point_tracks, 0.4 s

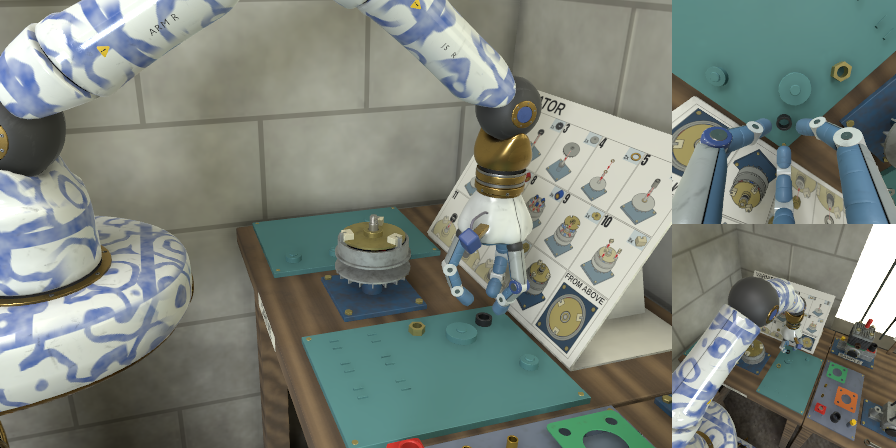R 200 95 824, 0 92 40, -47 -36 81, 32, tips 0 -25 147, 21 12 146, -21 12 146. Base. Camera 1265, 0 -92 -40
0: (495.3, 210.8, 0.776)
1: (499.2, 303.5, 0.802)
2: (473.0, 285.8, 0.845)
3: (0.000, -0.025, 0.147)
4: (0.021, 0.012, 0.146)
5: (-0.021, 0.012, 0.146)
base: (0.000, 0.000, 0.000)

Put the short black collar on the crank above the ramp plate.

0: (495.0, 212.6, 0.777)
1: (499.2, 305.0, 0.804)
2: (473.3, 287.4, 0.846)
3: (0.000, -0.024, 0.147)
4: (0.020, 0.012, 0.146)
